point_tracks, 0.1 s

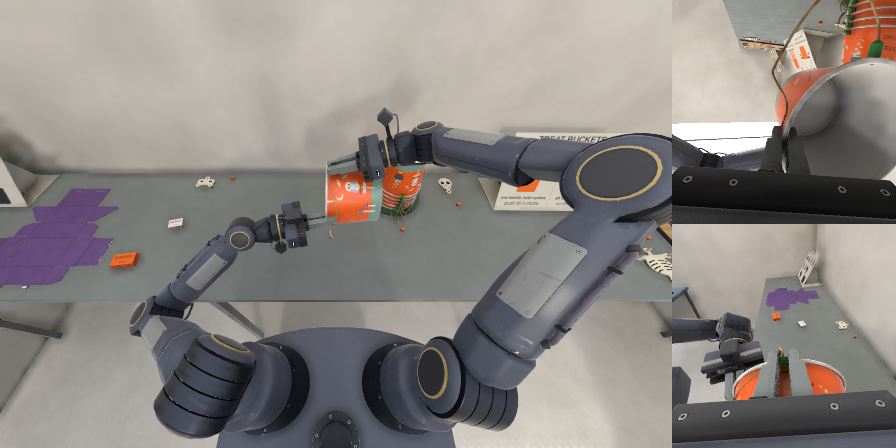R -8 -138 583, -95 19 26, 0 -81 59, 11. L -11 -16 615, 97 -18 17, -24 -80 55, 4. Base. Head 0 54. Camera 776, 0 -58 -81
0: (380.5, 153.8, 0.552)
1: (331.5, 171.0, 0.574)
2: (331.7, 162.5, 0.592)
10: (283.9, 225.2, 0.595)
11: (329.5, 213.3, 0.622)
12: (331.7, 220.6, 0.609)
base: (0.000, 0.000, 0.000)
head: (-0.002, 0.950)

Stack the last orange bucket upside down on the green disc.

0: (380.5, 153.8, 0.551)
1: (331.6, 169.5, 0.577)
2: (331.7, 164.0, 0.589)
10: (283.9, 225.3, 0.595)
11: (329.7, 213.9, 0.621)
12: (331.5, 220.0, 0.610)
head: (-0.001, 0.950)
